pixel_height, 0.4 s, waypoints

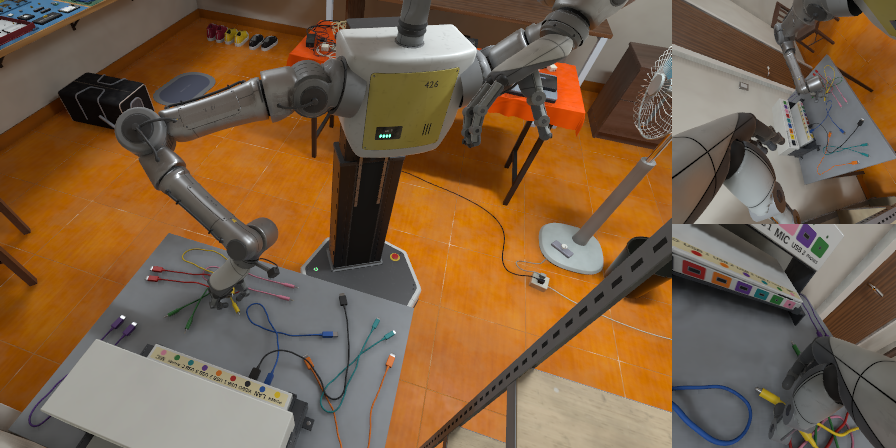R -238 906 490, 0 100 1, -86 0 -51, 10, tips 17 32 123, 18 69 124, 7 47 80, -11 43 72. L 297 357 511, 11 86 -49, 99 -8 8, 104, tips 9 10 133, 25 -112 135, 7 -113 135, -11 -113 131. Base. Camera 923, 3 76 65, 100 -4 0

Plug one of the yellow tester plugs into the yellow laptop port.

R233305001500501500501t500499499i500500500m500500500r500500500 L505133566500500500500t500500500m500500500 B500500500
